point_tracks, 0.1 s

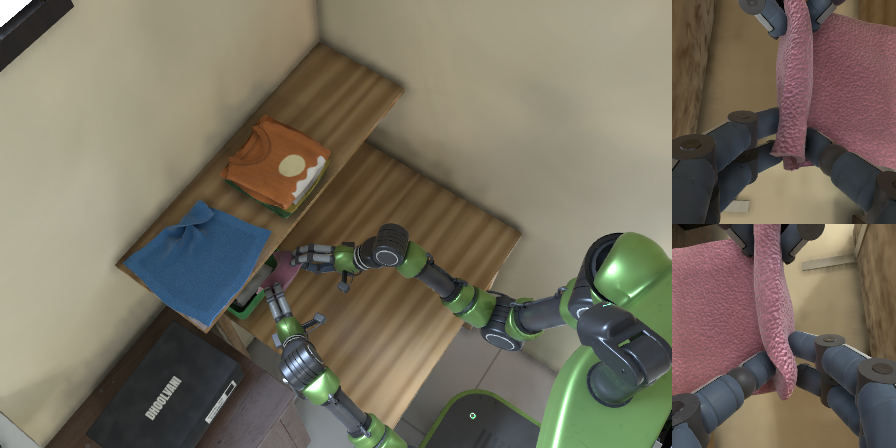R -88 87 1617, -99 2 17, -15 -50 -85, 6, tips 0 -13 145, 12 10 148, -12 12 147. L -143 156 1586, -37 -77 52, 16 50 85, 6, tips 0 16 145, 12 -7 148, -12 -6 148. Base. Camera 2493, -4 -44 -90
0: (347.9, 259.4, 1.597)
1: (298.6, 262.5, 1.628)
2: (296.4, 257.3, 1.606)
3: (0.000, -0.013, 0.145)
4: (0.012, 0.010, 0.148)
5: (-0.012, 0.012, 0.147)
10: (291.0, 334.8, 1.524)
11: (274.6, 292.9, 1.597)
12: (272.0, 288.2, 1.575)
13: (0.000, 0.016, 0.145)
14: (0.012, -0.007, 0.148)
15: (-0.012, -0.006, 0.148)
base: (0.000, 0.000, 0.000)

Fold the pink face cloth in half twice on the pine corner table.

0: (360.3, 266.3, 1.578)
1: (310.7, 270.0, 1.611)
2: (308.7, 266.0, 1.595)
3: (0.000, 0.002, 0.139)
4: (0.012, -0.004, 0.142)
5: (-0.012, 0.000, 0.142)
10: (302.7, 343.1, 1.503)
11: (286.4, 301.1, 1.580)
12: (284.0, 297.2, 1.563)
13: (0.000, 0.003, 0.139)
14: (0.012, 0.005, 0.141)
15: (-0.012, 0.006, 0.142)
